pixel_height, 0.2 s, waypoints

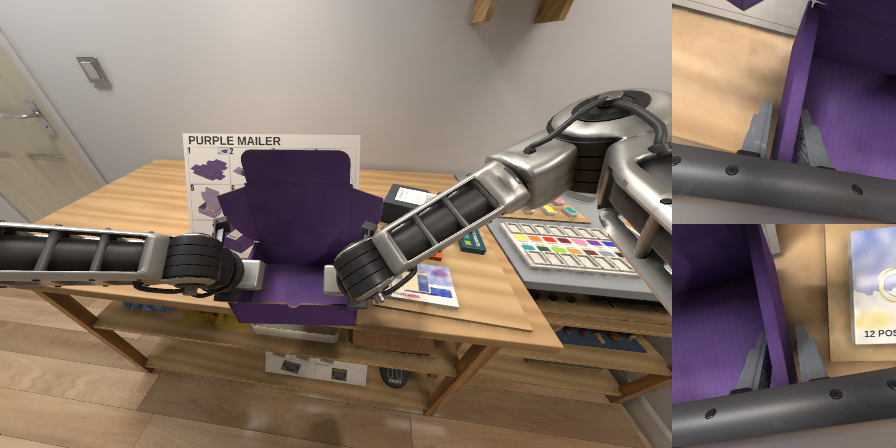R 36 402 293, 1 87 50, 100 1 -2, 24. L -184 401 306, 1 87 49, 100 1 -3, 24. Base. Head -8 38. Camera 425, 0 62 79, 100 0 0

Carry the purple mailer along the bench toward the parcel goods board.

R353276058481502500500 L247270059481500500500 B500500500 E501500
